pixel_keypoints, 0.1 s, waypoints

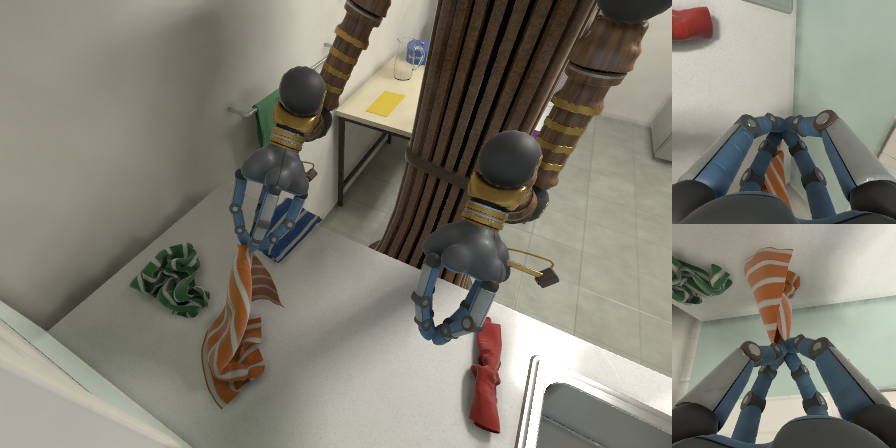R -154 28 643, -34 92 17, 23 26 -94, 0, tips 0 -7 178, 14 -1 180, 0 13 180, -13 -2 181. L 155 168 536, -33 93 17, 36 29 -89, 5, tips 0 13 176, 9 0 177, 1 -12 178, -8 -1 177. Camera 1701, 0 -67 -75

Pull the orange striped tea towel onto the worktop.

R436413465415504462416507470t500513492i475501485m500476484r527502483 L631537458607654454595637464t500503502i500499500m499501499r499498500
